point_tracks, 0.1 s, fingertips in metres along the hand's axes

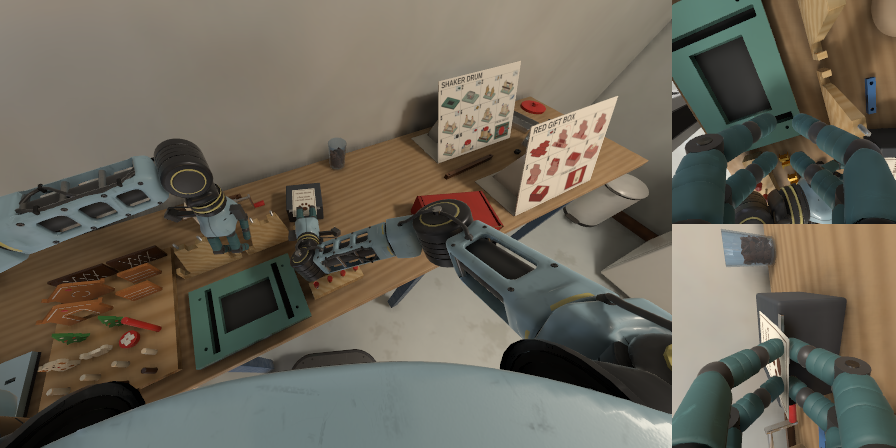R -92 -35 713, -12 -58 80, 4 80 59, 0, tips 18 -6 130, 19 6 130, -19 6 130, -19 -7 130. L -229 40 521, 0 56 83, -9 -83 56, 12, tips 19 14 131, 19 -14 131, -19 -13 131, -19 13 131. Base. Head -5 56. Camera 651, 0 -56 -83
0: (306.9, 235.7, 0.617)
1: (305.9, 209.3, 0.707)
2: (306.6, 214.6, 0.719)
3 thumb: (0.018, -0.006, 0.130)
4 index: (0.019, 0.006, 0.130)
5 middle: (-0.019, 0.006, 0.130)
6 ring: (-0.019, -0.007, 0.130)
10: (213.1, 208.4, 0.422)
11: (237.5, 234.2, 0.530)
12: (235.3, 246.0, 0.513)
13 thumb: (0.019, 0.014, 0.131)
14 index: (0.019, -0.014, 0.131)
15 middle: (-0.019, -0.013, 0.131)
16 ring: (-0.019, 0.013, 0.131)
base: (0.000, 0.000, 0.000)
head: (-0.087, 0.978)

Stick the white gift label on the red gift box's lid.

0: (307.1, 235.5, 0.613)
1: (305.9, 208.9, 0.703)
2: (306.6, 214.2, 0.715)
3 thumb: (0.018, 0.001, 0.127)
4 index: (0.019, -0.005, 0.125)
5 middle: (-0.019, -0.005, 0.125)
6 ring: (-0.019, 0.006, 0.124)
10: (213.2, 208.4, 0.422)
11: (237.5, 234.2, 0.530)
12: (235.4, 246.0, 0.513)
15 middle: (-0.019, -0.014, 0.131)
16 ring: (-0.019, 0.014, 0.131)
